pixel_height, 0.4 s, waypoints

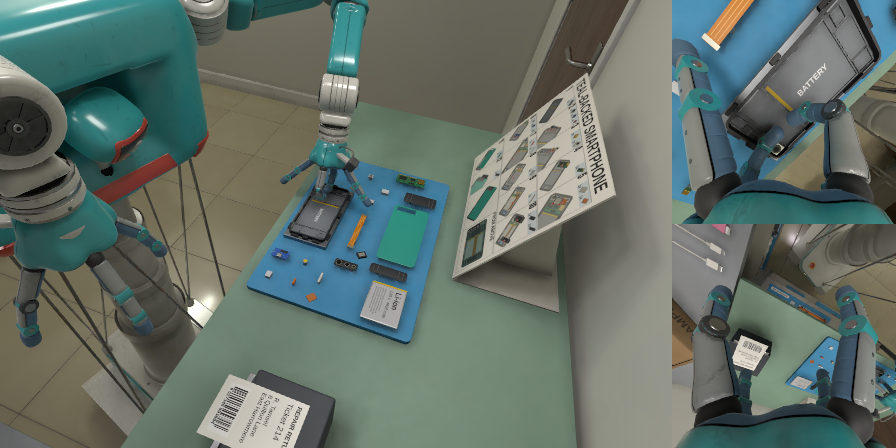R -232 368 256, 0 100 0, 59 0 81, 126, tips 0 -73 123, 72 0 123, 0 72 123, -72 0 123. L 10 562 648, -8 96 -28, -32 -29 -90, 9, tips 0 13 112, 95 0 110, 0 -9 108, -96 0 109. Camera 592, 4 70 71, 100 -6 0

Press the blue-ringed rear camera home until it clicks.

R101288223500500500500 L323193037499500502511t500500500i502500498m500490508r500500500
